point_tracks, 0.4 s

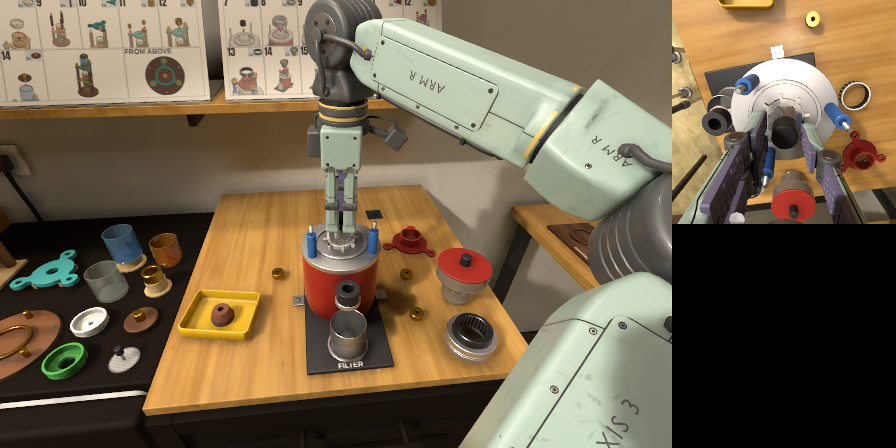R 9 -16 511, 0 82 57, 8 -57 82, 32. Base. Head -1 35. Camera 475, 0 -82 -57
0: (341.9, 139.1, 0.443)
1: (339.8, 222.4, 0.490)
2: (341.9, 204.4, 0.533)
base: (0.000, 0.000, 0.000)
head: (-0.018, 0.612)

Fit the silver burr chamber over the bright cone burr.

0: (360.4, 124.5, 0.420)
1: (366.7, 220.7, 0.452)
2: (348.4, 189.4, 0.525)
head: (-0.020, 0.611)
